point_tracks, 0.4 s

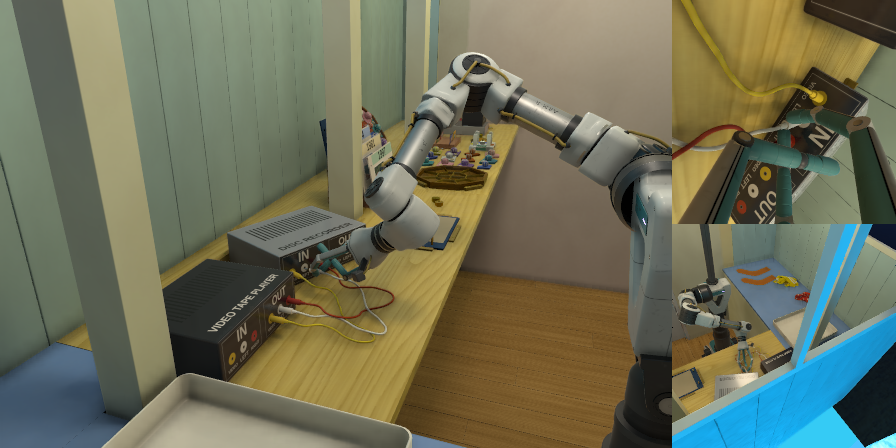R -32 108 1170, -59 38 71, -47 -88 8, 37, tips 0 52 156, 10 4 199, -10 6 200. Camera 553, -3 -93 -36
0: (354.1, 253.4, 1.085)
1: (326.5, 283.4, 1.167)
2: (314.5, 260.7, 1.172)
3: (0.000, 0.052, 0.156)
4: (0.010, 0.004, 0.199)
5: (-0.010, 0.006, 0.200)

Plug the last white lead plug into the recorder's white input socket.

0: (352.4, 253.9, 1.087)
1: (324.6, 279.9, 1.173)
2: (316.1, 262.9, 1.177)
3: (0.000, 0.052, 0.157)
4: (0.002, 0.002, 0.196)
5: (-0.003, 0.005, 0.198)
